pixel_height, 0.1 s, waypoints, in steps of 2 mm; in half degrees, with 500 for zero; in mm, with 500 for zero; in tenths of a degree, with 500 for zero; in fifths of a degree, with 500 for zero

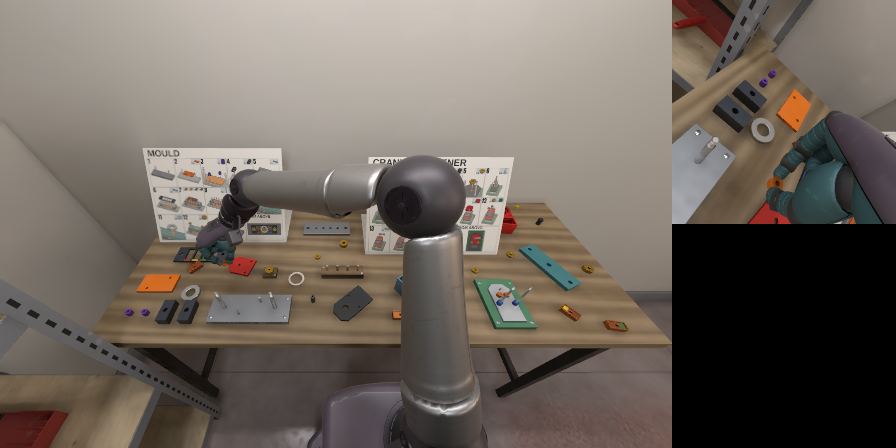R -285 516 386, 0 100 0, -99 0 -13, 1, tips 15 35 124, 16 58 126, 7 45 63, -10 43 56, -22 42 51. Base. Head 0 45. Camera 1417, 0 71 71, 100 0 0

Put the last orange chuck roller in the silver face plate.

R221255460500500500499t502512496i502489496m500500500r500500500l500500500 B499500500
